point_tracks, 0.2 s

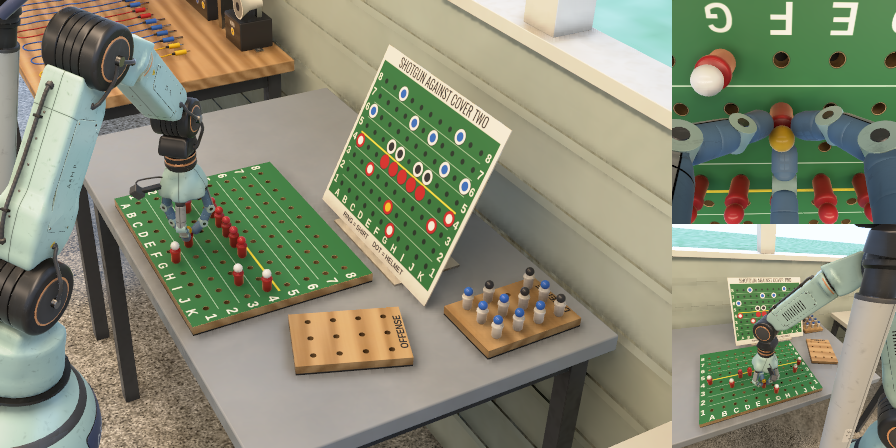R -288 12 1873, 0 82 57, 4 -57 82, 14, tips 0 -17 144, 13 7 143, -12 7 144. Base. Camera 1092, 1 -84 -55
0: (181.5, 177.0, 1.805)
1: (185.3, 234.5, 1.859)
2: (188.2, 224.3, 1.887)
3: (0.000, -0.017, 0.144)
4: (0.013, 0.007, 0.143)
5: (-0.012, 0.007, 0.144)
base: (0.000, 0.000, 0.000)

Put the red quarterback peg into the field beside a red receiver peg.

0: (181.4, 173.5, 1.801)
1: (185.3, 231.2, 1.855)
2: (188.2, 221.0, 1.883)
5: (-0.013, 0.007, 0.143)
